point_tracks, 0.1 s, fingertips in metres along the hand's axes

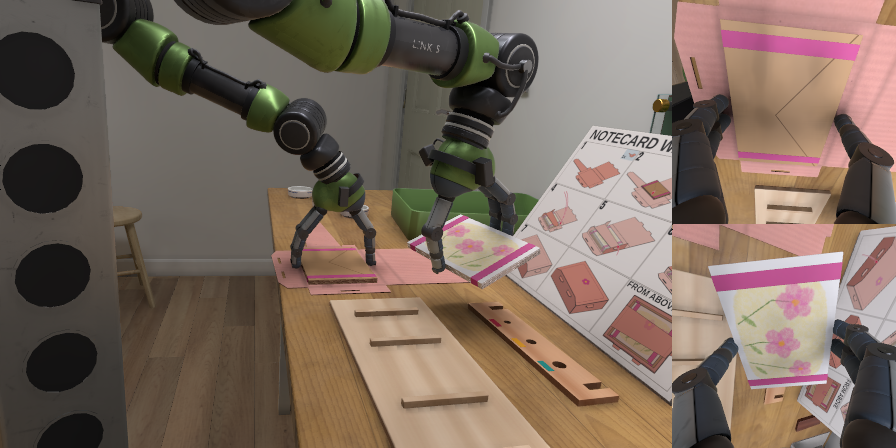R 186 26 686, 22 86 46, 83 -41 36, 100, tips 0 -59 146, 12 58 147, -12 58 147. L -3 59 876, -7 96 26, 98 1 22, 118, tips 0 67 146, 12 -68 147, -12 -68 147. Base. Camera 307, 5 -96 -26
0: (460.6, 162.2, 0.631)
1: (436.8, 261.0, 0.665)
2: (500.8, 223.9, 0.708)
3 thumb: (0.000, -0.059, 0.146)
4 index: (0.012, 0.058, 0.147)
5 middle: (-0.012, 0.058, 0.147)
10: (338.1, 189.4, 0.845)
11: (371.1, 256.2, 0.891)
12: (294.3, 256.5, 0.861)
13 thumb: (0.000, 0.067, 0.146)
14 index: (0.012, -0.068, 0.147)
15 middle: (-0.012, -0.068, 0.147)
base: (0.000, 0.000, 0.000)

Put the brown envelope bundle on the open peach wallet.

0: (429.2, 150.0, 0.669)
1: (406.9, 241.7, 0.701)
2: (465.6, 217.0, 0.737)
3 thumb: (0.000, -0.043, 0.148)
4 index: (0.012, 0.044, 0.148)
5 middle: (-0.012, 0.047, 0.148)
10: (339.1, 178.0, 0.841)
11: (372.3, 245.7, 0.887)
12: (294.7, 245.6, 0.856)
13 thumb: (0.000, 0.068, 0.146)
